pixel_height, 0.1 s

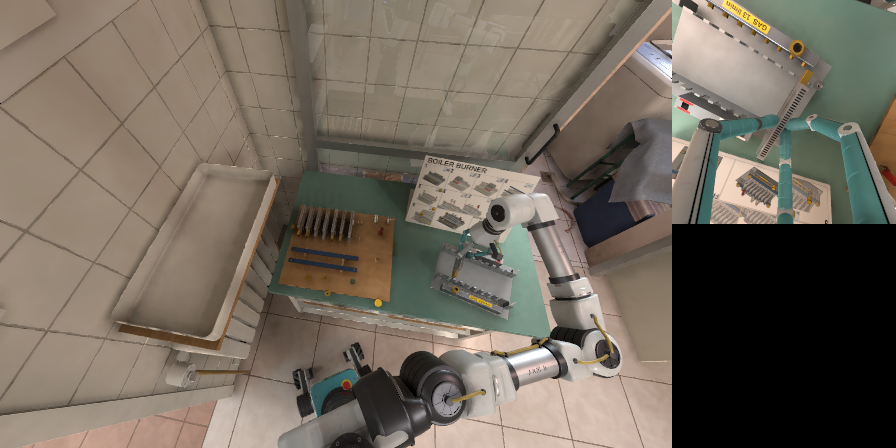R 455 853 366, 0 100 0, -91 0 42, 5, tips 0 -13 199, 5 5 197, -5 5 197. Base. Camera 991, -1 86 50, 100 1 0

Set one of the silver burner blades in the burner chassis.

R460255123500501500495t500511496i493493496m508493496 B500500500
